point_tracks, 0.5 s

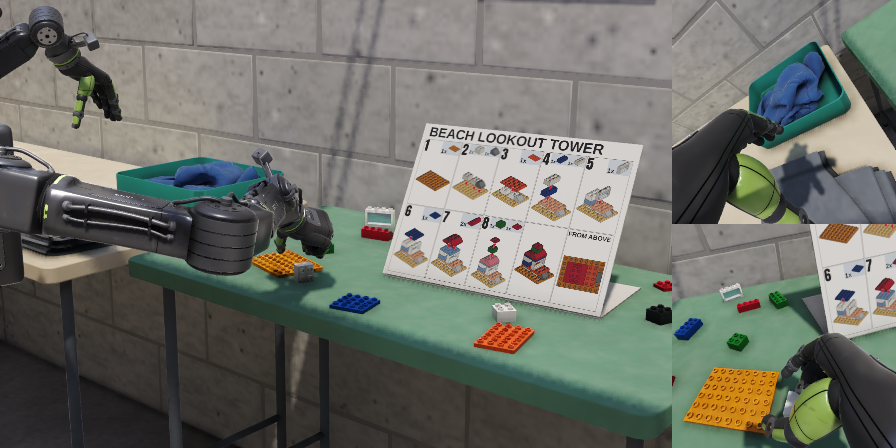R -69 39 1827, -28 54 80, 91 -11 40, 30, tips 15 16 124, 15 78 125, 6 43 75, -10 40 66, -22 39 60. L -500 -219 2099, 1 97 25, -52 22 -82, 96, tips 15 12 123, 21 -106 124, 4 -106 125, -13 -107 122, -28 -104 102. Base. Camera 564, -1 -97 -25
0: (314.7, 208.1, 1.732)
1: (284.3, 245.9, 1.817)
2: (309.5, 242.6, 1.837)
3: (0.015, 0.016, 0.124)
4: (0.015, 0.078, 0.125)
5: (0.006, 0.043, 0.075)
6: (-0.010, 0.040, 0.066)
7: (-0.022, 0.039, 0.060)
10: (92.0, 60.2, 2.068)
11: (75.4, 121.9, 2.051)
12: (115.3, 114.4, 2.147)
13: (0.015, 0.012, 0.123)
14: (0.021, -0.106, 0.124)
15: (0.004, -0.106, 0.125)
16: (-0.013, -0.107, 0.122)
17: (-0.028, -0.104, 0.102)
base: (0.000, 0.000, 0.000)

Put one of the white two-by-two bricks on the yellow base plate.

0: (325.0, 216.2, 1.721)
1: (293.7, 252.7, 1.808)
2: (319.2, 249.2, 1.828)
3: (0.015, 0.015, 0.124)
4: (0.016, 0.078, 0.125)
6: (-0.011, 0.040, 0.066)
7: (-0.020, 0.039, 0.059)
10: (92.0, 60.1, 2.069)
11: (75.5, 121.8, 2.051)
12: (115.4, 114.3, 2.147)
